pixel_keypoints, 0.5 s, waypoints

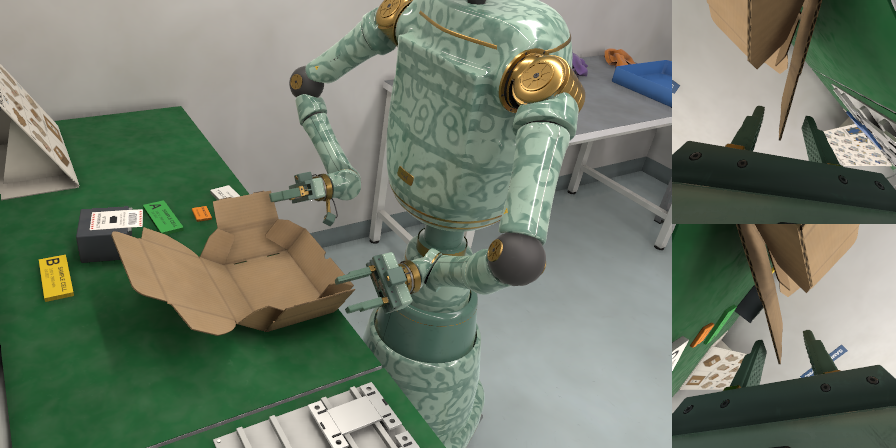R -158 -62 1495, -88 21 -43, 42 -6 -90, 50. L 22 138 1213, -89 19 -42, 34 89 -31, 50. Base. Camera 880, 7 -84 -54

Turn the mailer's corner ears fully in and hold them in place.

R490443509442458509452453510 L574576511531622512519572511 B500500500
